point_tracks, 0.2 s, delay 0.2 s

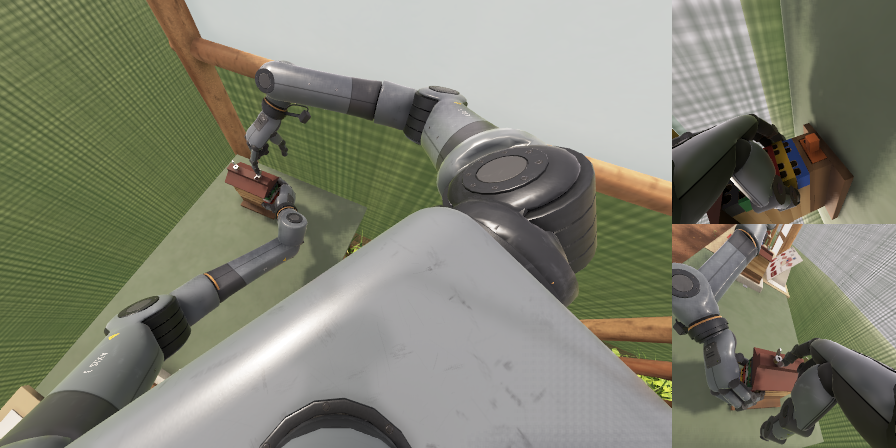R -198 -195 677, -1 41 91, -82 52 -24, 55, tips 17 0 124, 28 99 124, 6 44 75, -13 40 67. L -222 -93 774, -80 -14 58, -43 82 -39, 51, tips 12 -11 123, 26 -77 125, 6 -80 124, -15 -78 121. Base. Camera 728, 0 -42 -91
0: (256.9, 126.3, 0.567)
1: (280.2, 152.9, 0.686)
2: (258.1, 164.0, 0.667)
3: (0.017, 0.000, 0.124)
4: (0.028, 0.099, 0.124)
5: (0.006, 0.044, 0.075)
6: (-0.013, 0.040, 0.067)
10: (295.1, 199.0, 0.704)
11: (265.2, 204.1, 0.760)
12: (276.2, 188.3, 0.787)
13: (0.012, -0.011, 0.123)
14: (0.026, -0.077, 0.125)
15: (0.006, -0.080, 0.124)
16: (-0.015, -0.078, 0.121)
base: (0.000, 0.000, 0.000)

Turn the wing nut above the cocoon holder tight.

0: (259.4, 134.4, 0.558)
1: (282.1, 160.3, 0.675)
2: (260.9, 171.2, 0.658)
4: (0.028, 0.090, 0.125)
5: (0.006, 0.044, 0.074)
6: (-0.013, 0.040, 0.066)
10: (294.9, 199.7, 0.710)
11: (266.6, 203.3, 0.769)
12: (275.2, 191.0, 0.791)
13: (0.019, -0.051, 0.113)
14: (0.024, -0.058, 0.121)
15: (0.006, -0.069, 0.122)
16: (-0.015, -0.072, 0.120)
base: (0.000, 0.000, -0.001)
